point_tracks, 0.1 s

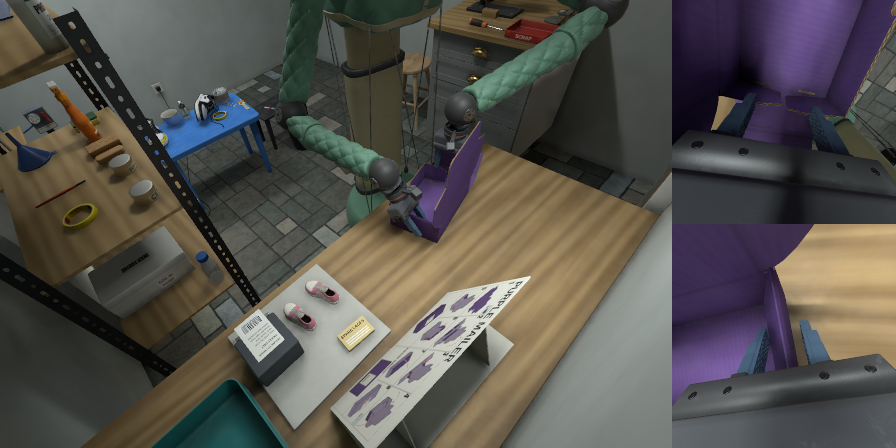R 259 9 1036, 59 73 35, -57 68 -47, 41. L 372 -188 1123, 8 69 72, -80 -39 45, 70. Base. Camera 860, -13 -64 -76
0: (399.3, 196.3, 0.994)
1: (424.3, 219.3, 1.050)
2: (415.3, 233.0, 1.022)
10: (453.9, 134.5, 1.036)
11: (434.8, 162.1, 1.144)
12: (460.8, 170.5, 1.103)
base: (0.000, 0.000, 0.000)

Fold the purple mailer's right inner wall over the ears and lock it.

0: (399.1, 196.6, 0.993)
1: (421.8, 223.2, 1.042)
2: (417.2, 230.0, 1.027)
10: (452.2, 137.3, 1.048)
11: (433.5, 164.3, 1.156)
12: (459.8, 172.8, 1.114)
